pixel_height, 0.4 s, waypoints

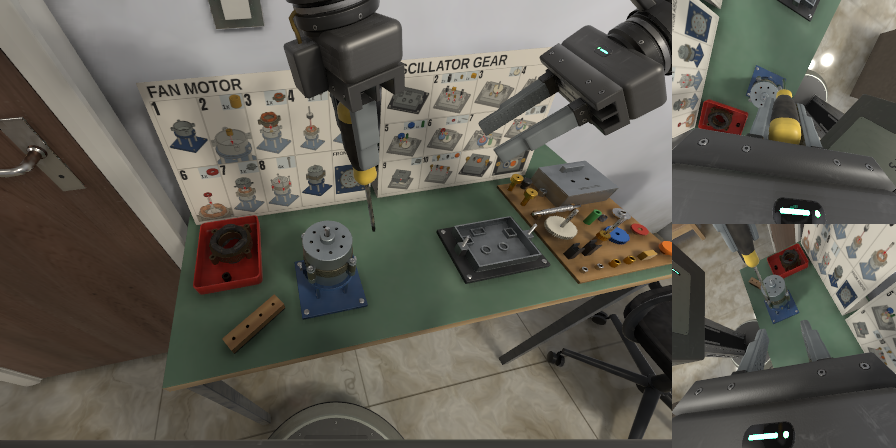R 197 193 300, -71 71 0, 0 0 100, 46. L 26 182 260, 20 98 0, 40 -8 -91, 29. Base. Head 0 50. Camera 510, 0 77 64, 100 0 0

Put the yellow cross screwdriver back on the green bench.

R437113345500500500500 L353144315467421459471 B500500500
